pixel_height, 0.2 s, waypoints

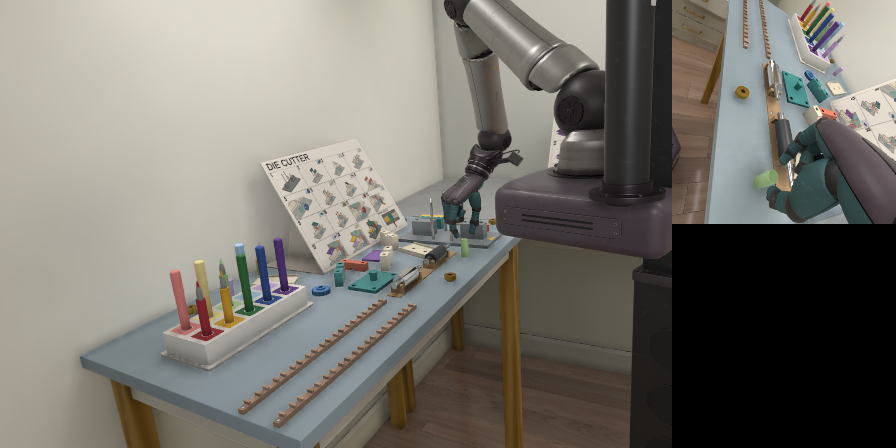R 271 355 1194, -1 100 0, -91 -1 -41, 16, tips 15 25 124, 15 69 125, 6 43 74, -10 41 66, -22 39 59. Base. Camera 420, -3 25 97, 99 11 0

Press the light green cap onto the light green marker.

R463231061500500500499t500500500i500500500m500500500r500500499l500500500
